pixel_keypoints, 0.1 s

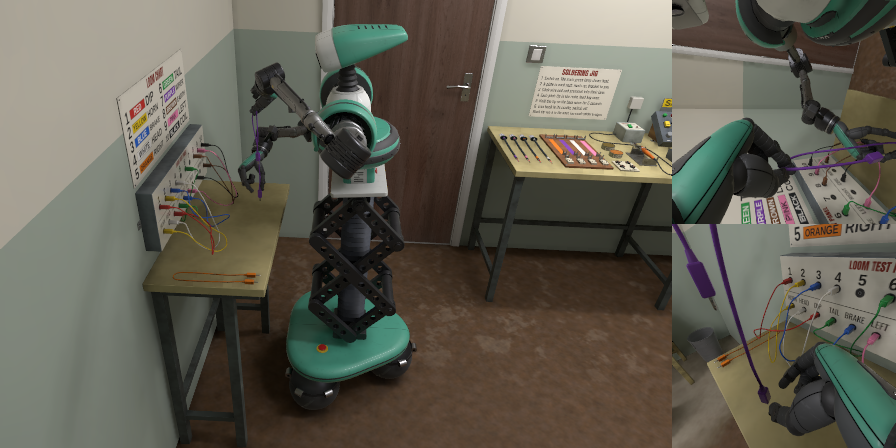R -274 -123 1737, 30 94 -13, -86 21 -47, 10, tips 15 29 124, 15 65 125, 7 44 74, -10 40 66, -21 39 60. L -250 -344 1545, -64 47 61, -37 51 -78, 0, tips 10 -47 122, 20 -47 124, 7 -45 63, -10 -43 56, -22 -42 51. Base. Camera 1768, 4 -85 -52

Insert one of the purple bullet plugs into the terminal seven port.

R410398498426444499415447497t500500500i500500500m500500500l500500500 L440294500t507488495i500513494m500500500r500500500l500500500 B500500500
